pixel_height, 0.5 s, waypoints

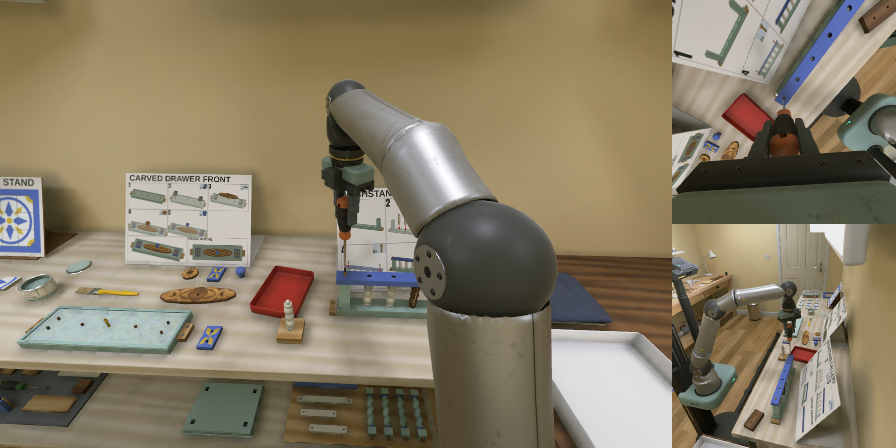R 21 289 513, 0 100 0, 62 0 -79, 31. Camera 583, 0 52 86, 100 0 0

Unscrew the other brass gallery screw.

R345216290501632500490
